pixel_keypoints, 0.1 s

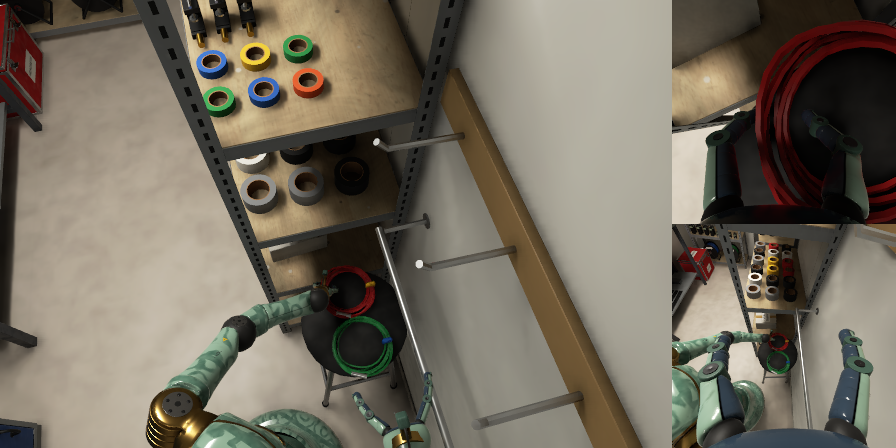R 76 219 644, -13 -58 80, 96 -29 -5, 83, tips 0 -50 96, 0 49 97. L -28 192 1511, 14 -12 98, 97 21 -12, 29, tips 0 20 97, 0 -20 97. Camera 1579, -1 -44 -90

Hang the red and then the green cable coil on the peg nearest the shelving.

R580869500 L483605500496591501485588500t500492500i500506500
